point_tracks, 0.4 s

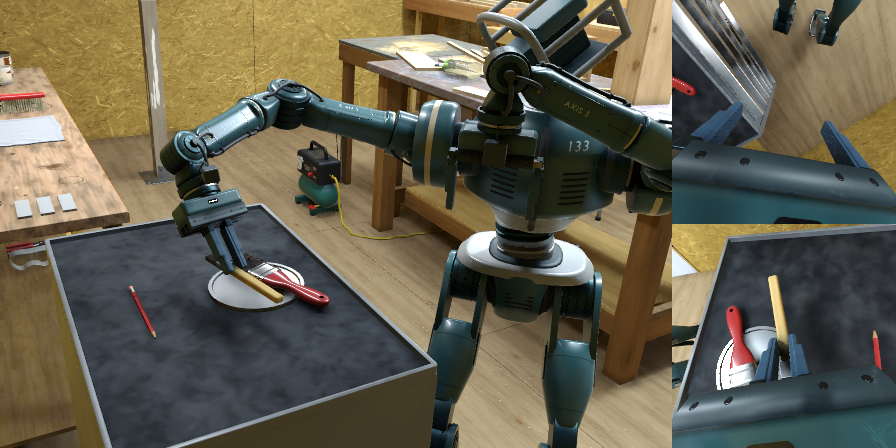R -169 66 1096, 43 89 -14, -73 25 -64, 15. L 238 -29 1034, -2 91 41, 96 14 -26, 110. Camera 584, 2 -91 -41
0: (203.1, 198.8, 1.113)
1: (241.1, 260.3, 1.107)
2: (223.6, 266.4, 1.085)
10: (497.9, 129.7, 0.985)
11: (531.5, 210.3, 1.017)
12: (446.5, 199.1, 1.050)

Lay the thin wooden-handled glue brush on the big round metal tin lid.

0: (205.0, 213.6, 1.148)
1: (242.8, 272.2, 1.145)
2: (233.7, 276.4, 1.130)
10: (497.9, 129.7, 0.985)
11: (531.5, 210.4, 1.017)
12: (446.5, 199.1, 1.050)
